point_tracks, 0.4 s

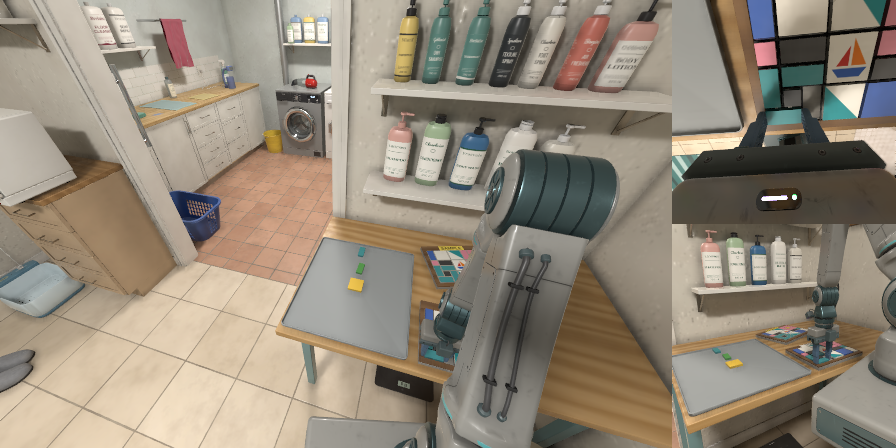R 273 359 701, 0 78 63, 96 17 -21, 49. Base. Camera 748, 0 -78 -62
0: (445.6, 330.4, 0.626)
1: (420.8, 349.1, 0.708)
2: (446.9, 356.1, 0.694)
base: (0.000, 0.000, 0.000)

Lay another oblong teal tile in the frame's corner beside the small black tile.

0: (445.5, 330.4, 0.626)
1: (418.1, 348.4, 0.710)
2: (449.8, 356.9, 0.692)
